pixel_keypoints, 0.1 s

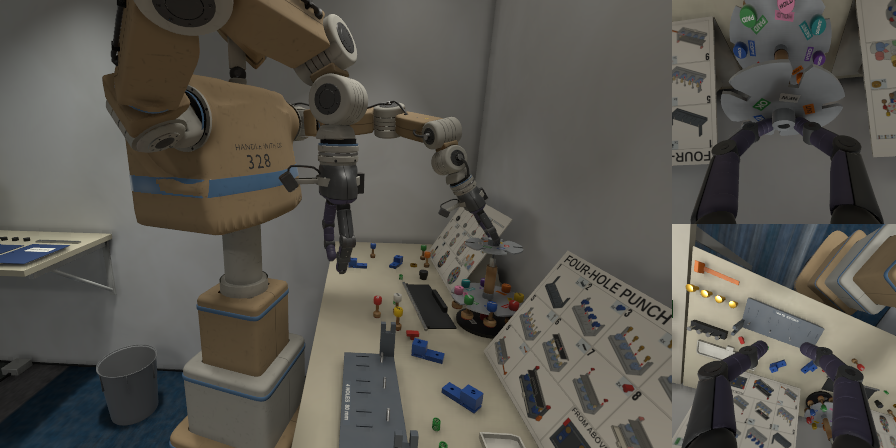R 1 53 558, -2 97 26, -28 -25 92, 38, tips 0 -27 146, 0 27 147. L 410 36 916, 54 83 15, 12 -25 96, 20, tips 0 18 146, 0 -18 146. Base. Camera 1291, 1 -97 -26

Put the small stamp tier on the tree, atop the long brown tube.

R501436500505559496495539504i500501500 L634468503655523494658527509t500484494i500524490 B500500500
